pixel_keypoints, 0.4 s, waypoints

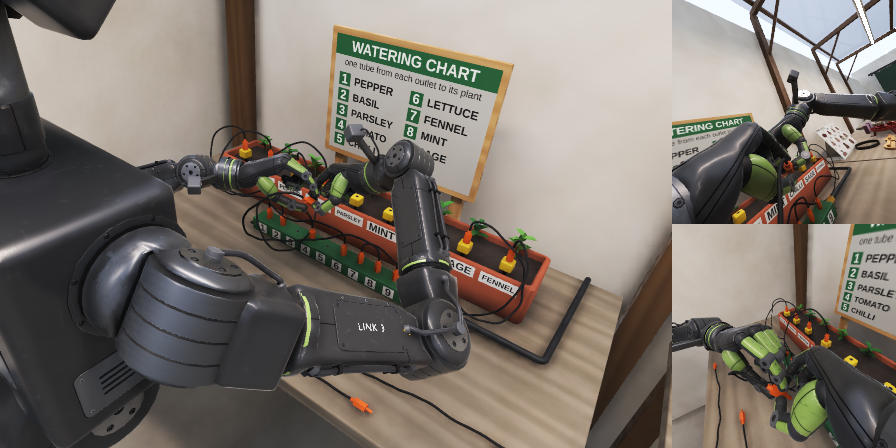R -47 -37 877, -71 65 28, -18 -55 82, 5, tips 18 28 107, 20 51 108, 6 45 62, -10 43 56, -22 42 51. L -54 -47 863, 76 63 14, -64 71 30, 10, tips 15 -29 124, 16 -65 125, 6 -43 74, -10 -40 66, -22 -39 59. Base. Camera 664, 8 -83 -56

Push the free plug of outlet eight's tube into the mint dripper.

R519407499475474502474466497t499503498i500492495m500500500r500500500l501500500 L422400500468467499474456502t500494499i501507499m500500497r500500499l501500498 B501500500
